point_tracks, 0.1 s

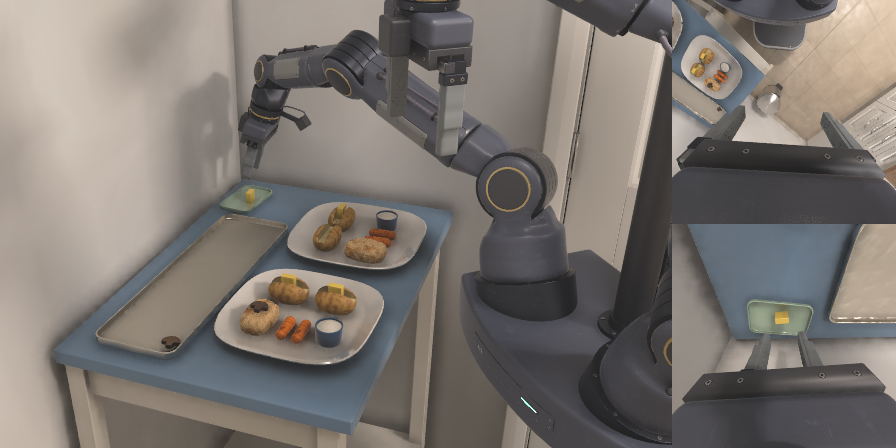R -185 -125 1707, -27 82 50, -24 44 -86, 39. L 89 -106 824, -1 89 46, 34 43 -83, 110. Base. Camera 766, 1 -89 -46
0: (262.8, 116.6, 1.647)
1: (254.7, 160.6, 1.732)
2: (245.7, 170.8, 1.681)
10: (426.1, 6.1, 0.768)
11: (448.0, 143.5, 0.769)
12: (394.2, 103.0, 0.878)
base: (0.000, 0.000, 0.000)

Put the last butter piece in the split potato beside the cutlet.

0: (259.2, 117.2, 1.654)
1: (251.4, 161.1, 1.739)
2: (242.4, 171.3, 1.688)
10: (427.1, 6.0, 0.768)
11: (448.8, 143.5, 0.769)
12: (394.8, 102.9, 0.877)
